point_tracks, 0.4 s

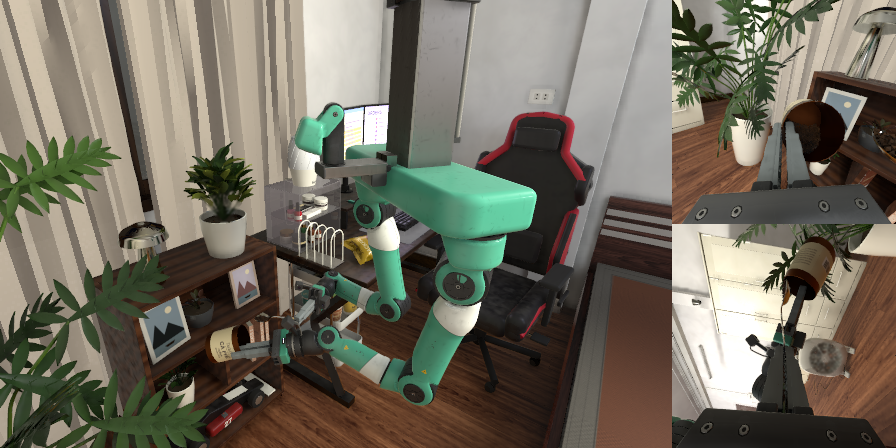R -107 271 1051, -38 30 -88, -9 93 35, 2. L -257 333 955, -99 15 3, -6 -59 81, 5. Base. Camera 1368, 1 -93 -37
0: (315.5, 298.0, 1.156)
1: (297.8, 314.7, 1.047)
2: (297.3, 321.2, 1.055)
10: (281.4, 345.2, 0.951)
11: (236.6, 347.5, 0.965)
12: (235.1, 355.9, 0.945)
base: (0.000, 0.000, 0.000)

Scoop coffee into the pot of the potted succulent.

0: (308.2, 304.1, 1.192)
1: (282.7, 318.4, 1.095)
2: (282.4, 324.0, 1.103)
10: (281.4, 345.2, 0.951)
11: (236.5, 347.7, 0.964)
12: (235.1, 355.6, 0.945)
